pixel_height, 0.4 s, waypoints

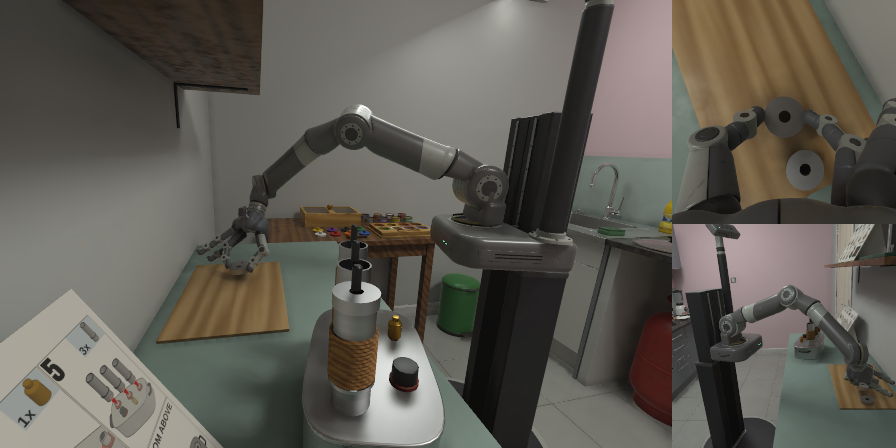R -287 364 919, -16 80 -58, -97 -2 23, 51, tips 0 -38 176, 30 125 157, 0 36 178, -30 122 159. Base. Camera 419, 1 24 97, 100 -4 0

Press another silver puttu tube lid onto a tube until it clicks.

R239252088500500500485t500505499i500500500m500493499r500503497 B500500500
